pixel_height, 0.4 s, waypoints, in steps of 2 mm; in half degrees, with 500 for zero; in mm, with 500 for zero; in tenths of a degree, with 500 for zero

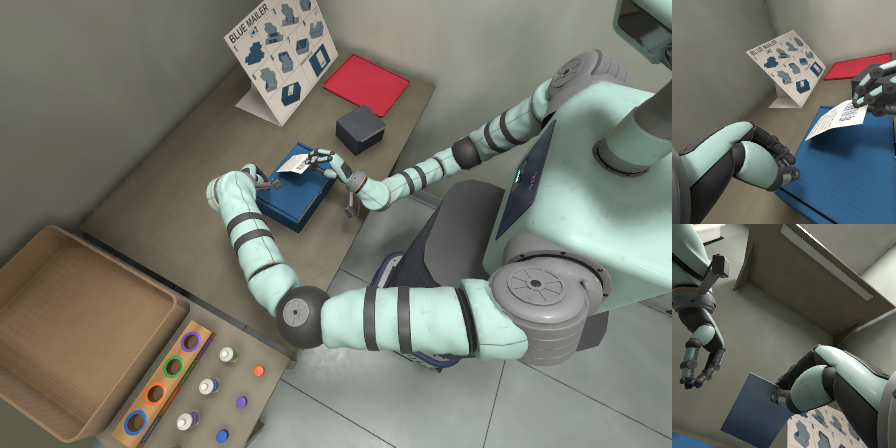R -38 669 488, -93 27 27, -16 -92 37, 0, tips 11 34 104, 16 42 105, 4 44 104. L -149 686 427, 34 93 16, 42 0 -91, 3, tips 13 -32 104, 18 -47 105, 3 -47 105. Base. Camera 1574, 4 91 42, 100 -5 0

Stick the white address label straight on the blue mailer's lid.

R307163450506494500500t502511496i500490496m500498499 L265184444500500500501t500500500i500500500m500500500 B500500500
